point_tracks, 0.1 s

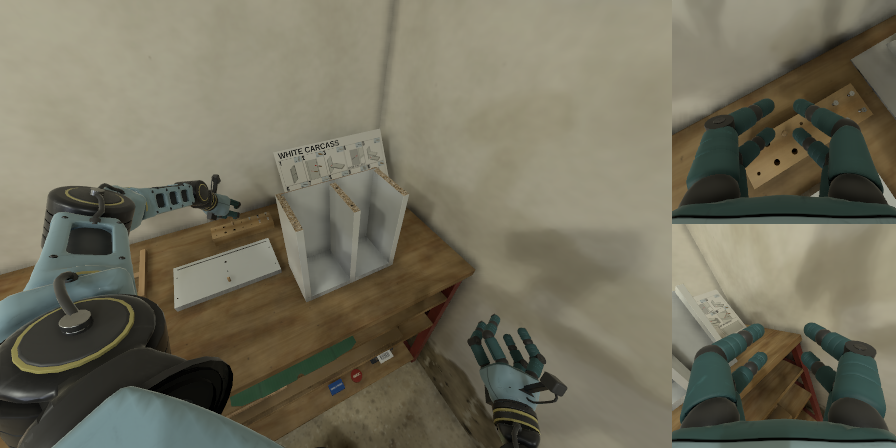R 330 213 504, 33 -62 71, 90 44 -3, 40, tips 18 -28 131, 19 28 131, -19 28 131, -19 -28 131. L -370 -44 884, 5 16 99, 100 5 -6, 19, tips 19 17 131, 19 -18 131, -19 -18 131, -19 18 131. Base. Head 34 43. Camera 657, 0 -73 -68
0: (510.9, 397.4, 0.419)
1: (487.2, 323.4, 0.505)
2: (515.0, 337.1, 0.503)
3: (0.018, -0.028, 0.131)
4: (0.019, 0.028, 0.131)
5: (-0.019, 0.028, 0.131)
6: (-0.019, -0.028, 0.131)
10: (210.5, 201.9, 0.766)
11: (234.3, 210.7, 0.883)
12: (223.5, 210.1, 0.885)
13: (0.019, 0.017, 0.131)
14: (0.019, -0.018, 0.131)
15: (-0.019, -0.018, 0.131)
16: (-0.019, 0.018, 0.131)
base: (0.000, 0.000, 0.000)
head: (0.593, 0.745)

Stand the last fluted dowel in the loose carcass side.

0: (510.7, 397.2, 0.419)
1: (487.2, 323.3, 0.505)
2: (514.9, 336.9, 0.503)
3: (0.018, -0.028, 0.130)
4: (0.019, 0.029, 0.131)
10: (212.4, 205.6, 0.776)
11: (235.6, 213.7, 0.893)
12: (225.0, 213.2, 0.895)
13: (0.019, 0.017, 0.132)
14: (0.019, -0.017, 0.131)
15: (-0.019, -0.017, 0.131)
